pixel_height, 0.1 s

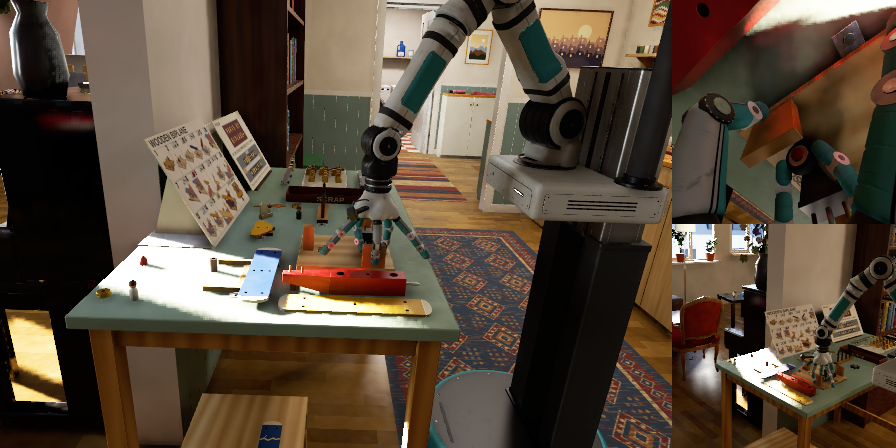R 103 415 974, 0 100 0, 0 0 100, 59, tips 0 -37 147, 113 -37 129, 22 30 146, -23 31 147, -112 -36 129. Base. Camera 455, 1 34 94, 100 -4 0

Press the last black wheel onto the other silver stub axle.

R372251040500500500485t500500500i500500500m483497495r518497495l500500500 B500500500
